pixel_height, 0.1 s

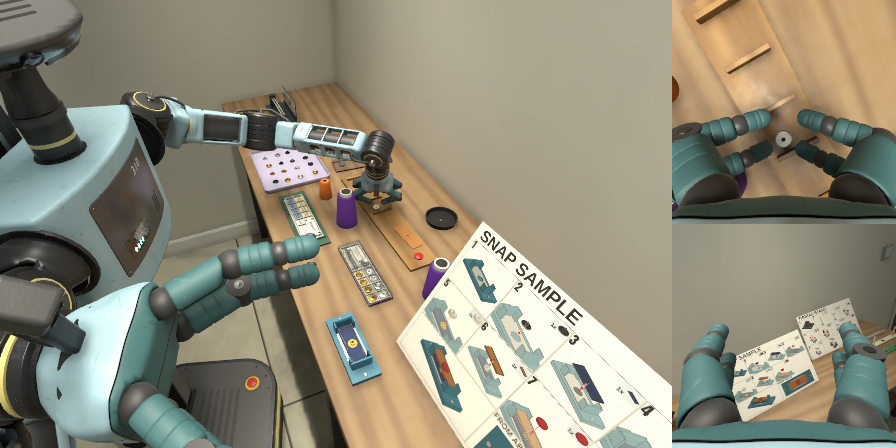R -33 212 121, 100 7 3, 2 22 -97, 112, tips 19 -66 131, 19 66 131, -19 66 131, -19 -66 131. L 85 677 869, 4 93 36, 99 0 -11, 22, tips 19 19 108, 19 -19 108, -19 -19 108, -19 19 108. Base. Camera 703, -3 66 75, 100 4 0

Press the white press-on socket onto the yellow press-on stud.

R296357491500500500500 L375202014500500500497t500498500i500501499m500501499r500498500 B500500500
